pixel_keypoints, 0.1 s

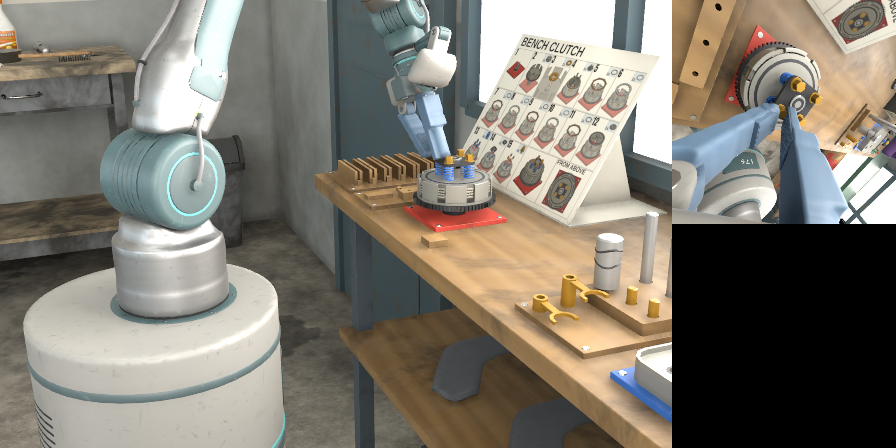R 171 -120 1412, 27 96 -7, 48 -20 -85, 8. Base. Camera 437, -3 -95 -31

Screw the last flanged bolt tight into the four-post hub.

R587295505597400500601395503 B500500500
